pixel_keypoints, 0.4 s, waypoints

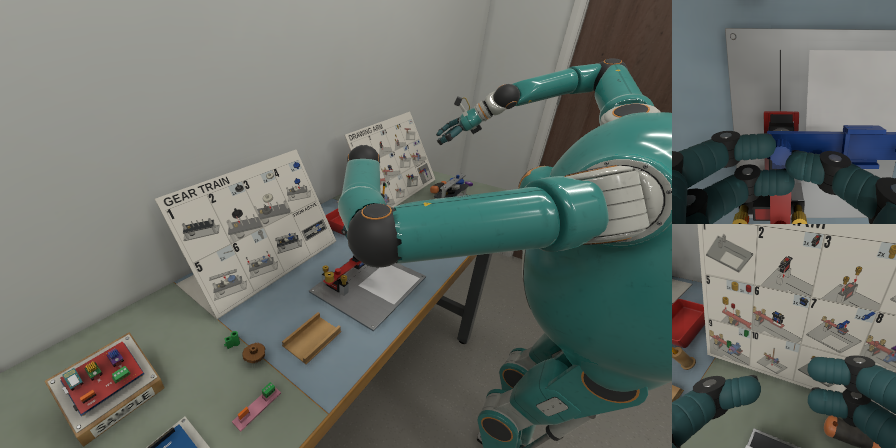R 347 -286 1165, -72 42 56, 33 -50 80, 30, tips 0 -24 129, 12 23 131, -12 23 131. L 68 62 884, 3 86 50, 73 33 -60, 0, tips 0 10 129, 12 -14 131, -12 0 127. Base. Camera 589, -2 -86 -51

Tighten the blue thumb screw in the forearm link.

R633342500t500499500i500500500m500500500 L524473504524537501522531506t500491494i500510495m500501499 B500500500
